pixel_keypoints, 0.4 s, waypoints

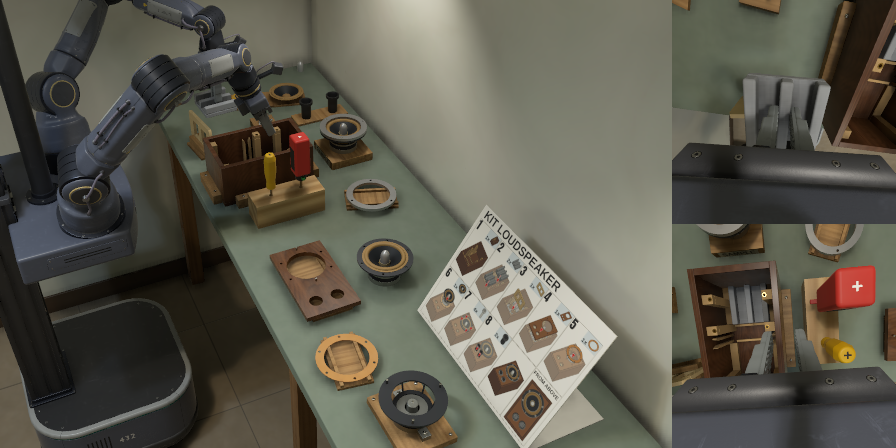R -174 -248 2014, 31 63 71, 42 58 -70, 26. L -335 -359 2209, -1 77 64, 48 56 -67, 13. Base. Camera 2109, 0 -77 -63

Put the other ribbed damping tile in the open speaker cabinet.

R382347455412378456419392455 L388278457393341460389334458 B500500500
